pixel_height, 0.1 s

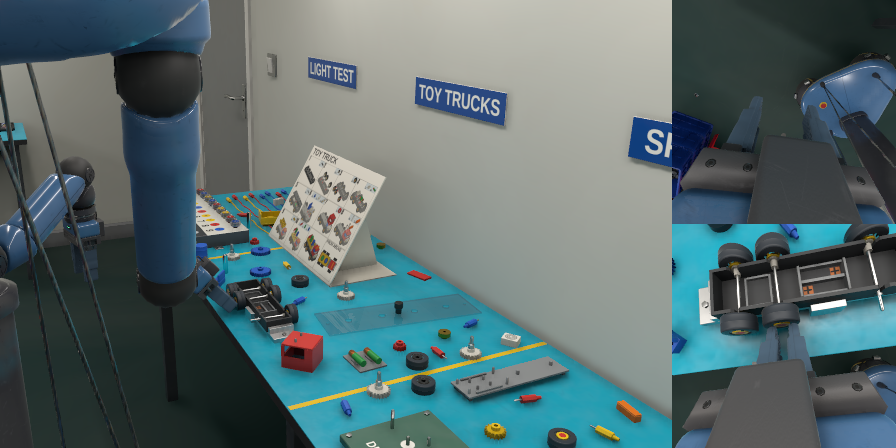R -236 646 1406, 60 74 30, 44 0 -90, 13. L -551 576 1415, 0 100 0, 63 0 -77, 52. Base. Camera 668, 0 31 95, 100 -1 0

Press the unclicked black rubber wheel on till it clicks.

R233301021500500499500 L086270091500500500500 B500500501
